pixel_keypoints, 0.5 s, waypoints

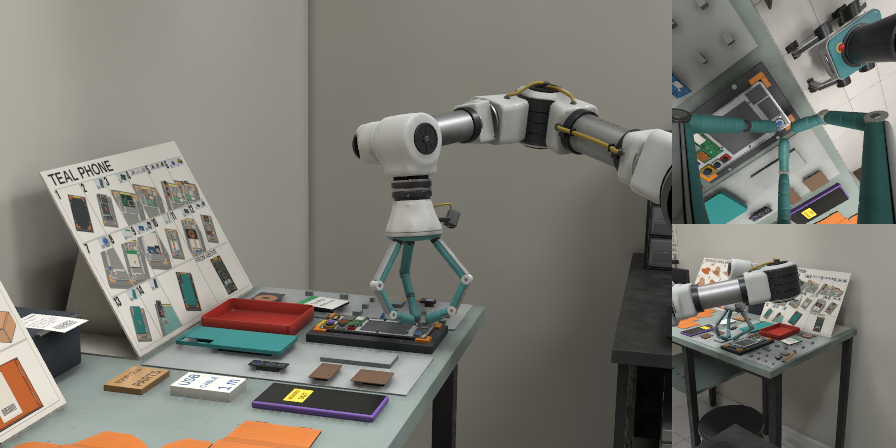R 124 166 1545, 5 100 3, 14 2 -99, 20, tips 0 -17 168, 14 9 168, -14 8 168. Base. Camera 476, 0 -98 -19

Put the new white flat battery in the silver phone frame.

R576547502577667497587669501t500501500i500500500m500500500 B500500500
